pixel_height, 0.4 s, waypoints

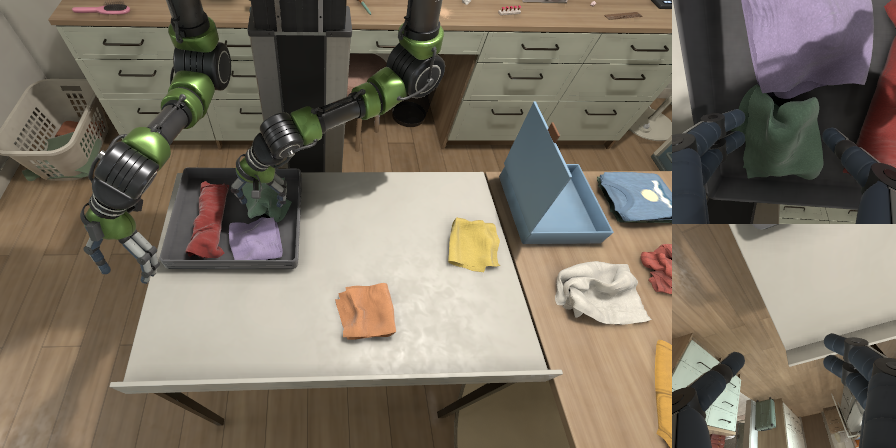R -400 706 348, 2 91 -42, 98 -9 -16, 77, tips 0 -48 145, 12 46 146, -12 46 146. L -168 802 606, 0 100 1, -100 0 -3, 76, tips 0 47 145, 12 -46 147, -12 -46 146. Base. Camera 868, 3 83 55, 100 -3 0

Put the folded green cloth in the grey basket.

R125269161500500500501t500500500i500500500m500500500 L261195069500500500484t500489500i500511500m500511500 B500500500
